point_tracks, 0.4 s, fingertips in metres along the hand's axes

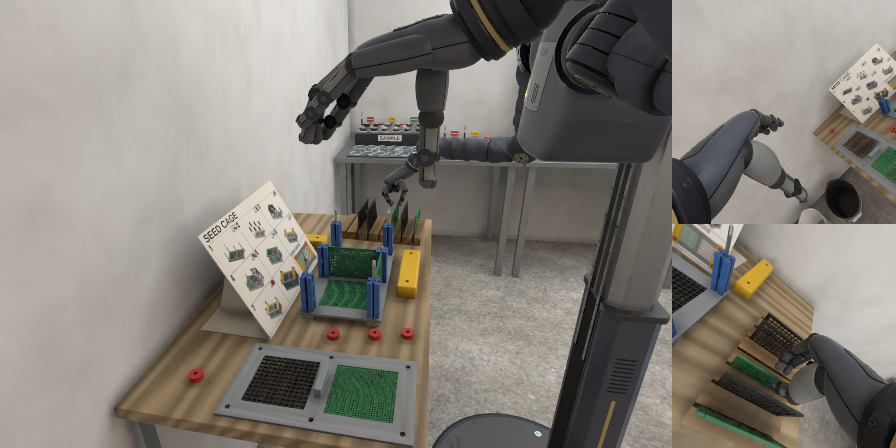R 214 -79 1481, 6 92 39, -95 -6 29, 13, tips 15 33 124, 24 61 125, 6 61 125, -10 40 66, -22 39 60. L 36 -70 401, -23 82 52, 84 44 -32, 96, tips 15 12 123, 21 -106 124, 4 -106 125, -13 -107 122, -28 -104 102. Base. Camera 647, -3 -92 -40
0: (394.5, 168.6, 1.434)
1: (399.2, 201.2, 1.476)
2: (390.0, 200.8, 1.486)
3 thumb: (0.015, 0.033, 0.124)
4 index: (0.024, 0.061, 0.125)
5 middle: (0.006, 0.061, 0.125)
6 ring: (-0.010, 0.040, 0.066)
7 little: (-0.022, 0.039, 0.060)
10: (412.4, 17.1, 0.338)
11: (426.4, 174.6, 0.382)
12: (322.5, 129.0, 0.419)
13 thumb: (0.015, 0.012, 0.123)
14 index: (0.021, -0.106, 0.124)
15 middle: (0.004, -0.106, 0.125)
16 ring: (-0.013, -0.107, 0.122)
17 little: (-0.028, -0.104, 0.102)
base: (0.000, 0.000, 0.000)

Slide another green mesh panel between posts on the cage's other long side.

0: (394.6, 175.3, 1.443)
1: (398.7, 207.6, 1.486)
2: (389.5, 207.0, 1.495)
4 index: (0.023, 0.061, 0.125)
5 middle: (0.006, 0.060, 0.125)
6 ring: (-0.010, 0.040, 0.067)
7 little: (-0.021, 0.039, 0.060)
10: (412.4, 17.3, 0.338)
11: (426.3, 174.8, 0.382)
12: (322.4, 129.2, 0.419)
